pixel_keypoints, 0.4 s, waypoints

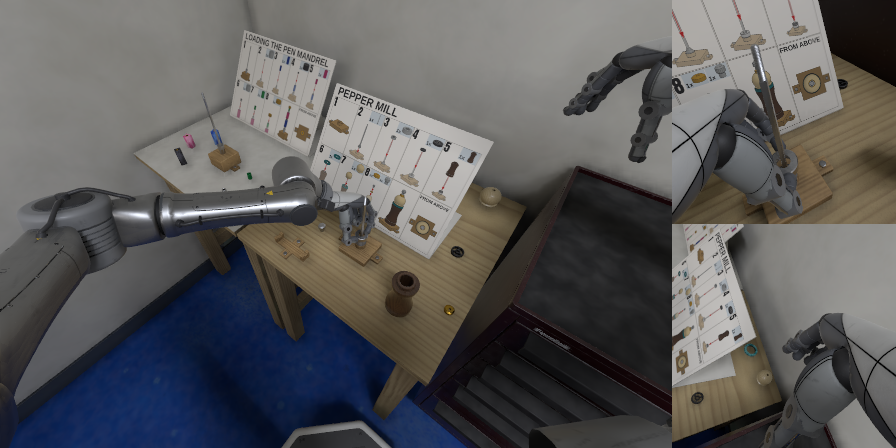R 390 -141 436, 0 65 76, -11 -76 65, 104, tips 9 -10 133, 25 112 135, 7 113 135, -11 113 131. L 64 30 724, 30 83 48, -73 52 -45, 15, tips 16 -28 122, 18 -71 124, 7 -48 73, -11 -45 65. Base. Camera 625, 0 -65 -76

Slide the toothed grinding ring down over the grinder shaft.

R834217499796393500738324500 L511460516522527521527519512t500496499i500503499m500500498r500499499 B500500500
